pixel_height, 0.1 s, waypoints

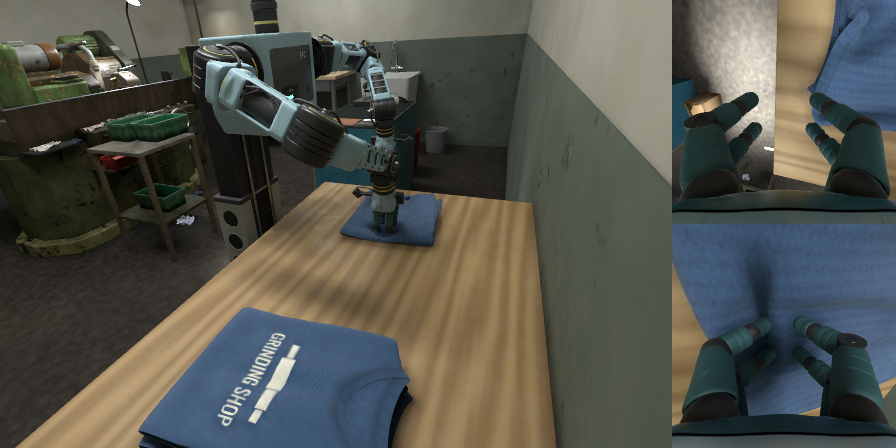R 119 513 927, 9 97 23, 34 -25 91, 19, tips 19 -18 130, 19 17 130, -19 17 130, -19 -17 130. L 156 444 1228, 7 98 19, -34 20 -92, 50, tips 19 33 131, 19 -33 131, -19 -33 131, -19 33 131. Base. Camera 536, -3 47 88, 100 6 0

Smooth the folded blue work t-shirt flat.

R386224023500500500505t500496501i500504501m500504501r500495501 L387167093501500500491t500495500i500505500m500505500r500495500 B500500500
